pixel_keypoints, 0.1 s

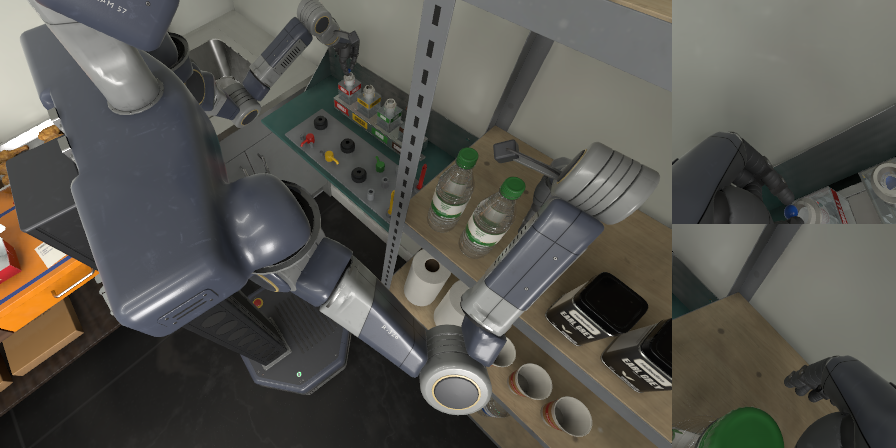R 348 -32 580, 6 49 87, 58 -73 36, 96, tips 15 -12 123, 21 106 124, 4 106 125, -13 107 122, -28 104 102. L 40 -485 1044, 6 49 87, -61 71 -35, 4, tips 15 -33 125, 16 -60 125, 7 -45 63, -10 -43 56, -22 -42 51. Base. Camera 1744, -7 -48 -87

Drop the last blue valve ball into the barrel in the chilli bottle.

R737404500686508500710437500 L511210498509271497515262500t500508500i499492500m500500502r500501502l500501501 B500500500
